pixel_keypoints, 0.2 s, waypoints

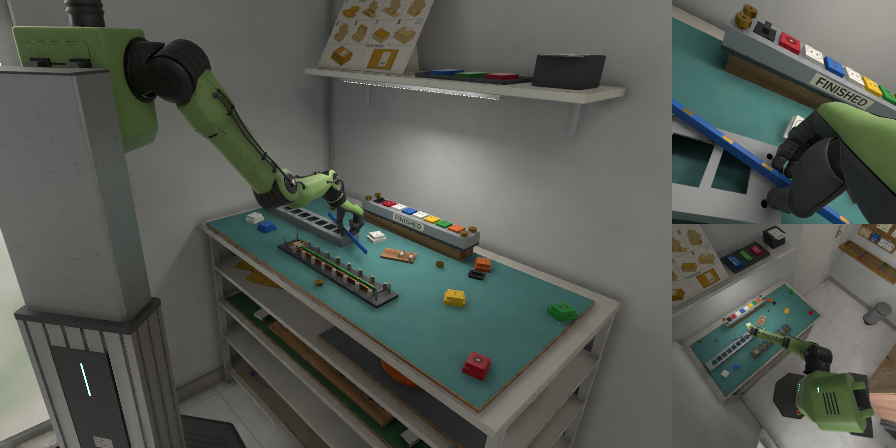R 41 25 1462, -7 89 44, 90 -14 42, 19, tips 15 29 125, 24 63 126, 6 63 125, -10 40 66. Base. Camera 1483, 1 -92 -40

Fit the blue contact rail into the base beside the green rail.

R514458509506508509514506506t500502500i500501500m500500500r500500500
